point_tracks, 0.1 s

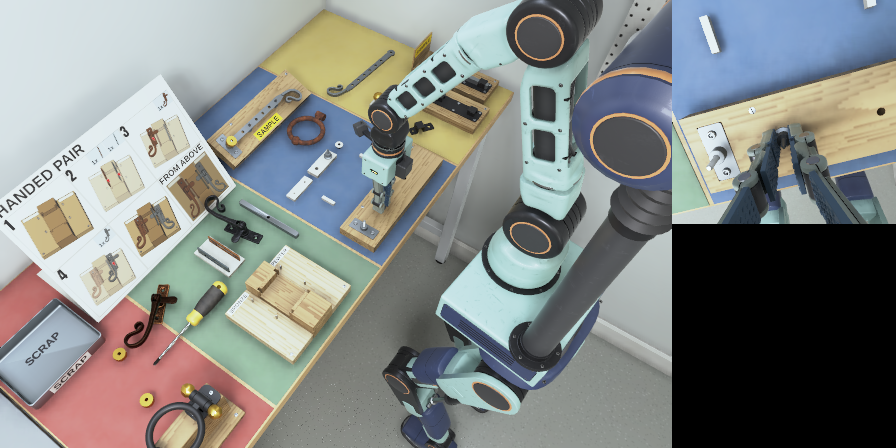R 101 -50 1234, 0 55 83, 58 -68 45, 12. Base. Camera 1045, -1 -55 -83
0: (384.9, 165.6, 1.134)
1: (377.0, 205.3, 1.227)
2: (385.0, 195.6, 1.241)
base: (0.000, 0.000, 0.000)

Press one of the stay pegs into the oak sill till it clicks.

0: (384.4, 166.0, 1.135)
1: (375.4, 207.6, 1.225)
2: (386.6, 193.9, 1.245)
